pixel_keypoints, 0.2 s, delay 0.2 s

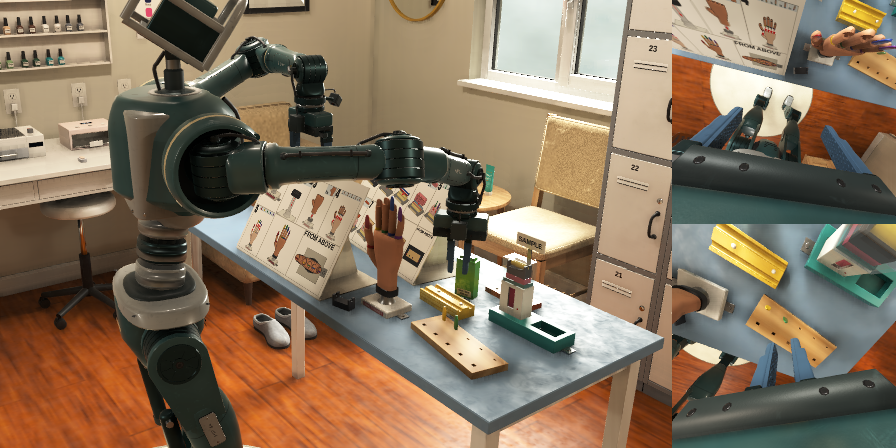R 264 93 1607, -1 95 32, 96 10 -25, 20. L -58 -137 1677, -1 94 34, 59 28 -76, 110. Base. Camera 806, 1 -94 -35

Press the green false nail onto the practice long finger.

R624521510612599504629596515 L473329500 B500500500
